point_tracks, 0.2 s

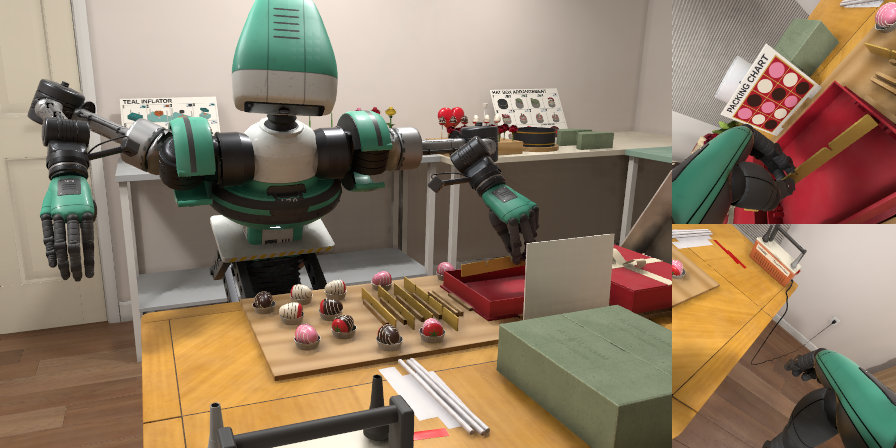R -406 58 978, 1 97 26, 34 24 -91, 96, tips 15 -12 123, 21 106 124, 4 106 125, -13 107 122, -28 104 102. L 350 61 1159, 29 93 23, -33 -13 93, 0, tips 14 -41 124, 24 -53 126, 6 -55 125, -10 -43 56, -22 -42 51. Base. Camera 435, -1 -97 -25
0: (76.6, 186.4, 0.947)
1: (86.7, 249.0, 1.031)
2: (84.0, 269.8, 0.925)
3: (0.015, -0.012, 0.123)
4: (0.021, 0.106, 0.124)
5: (0.004, 0.106, 0.125)
6: (-0.013, 0.107, 0.122)
7: (-0.028, 0.104, 0.102)
10: (502.2, 195.9, 1.132)
11: (513.1, 253.5, 1.169)
12: (519.5, 255.3, 1.150)
13: (0.014, -0.041, 0.124)
14: (0.024, -0.053, 0.126)
15: (0.006, -0.055, 0.125)
16: (-0.010, -0.043, 0.056)
17: (-0.022, -0.042, 0.051)
base: (0.000, 0.000, 0.000)

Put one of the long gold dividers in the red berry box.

0: (76.6, 186.5, 0.947)
1: (86.7, 249.1, 1.031)
2: (84.0, 269.9, 0.925)
10: (502.8, 198.3, 1.131)
11: (513.0, 255.7, 1.169)
12: (519.4, 257.7, 1.150)
13: (0.016, -0.051, 0.120)
14: (0.023, -0.047, 0.123)
15: (0.005, -0.050, 0.122)
17: (-0.021, -0.041, 0.051)
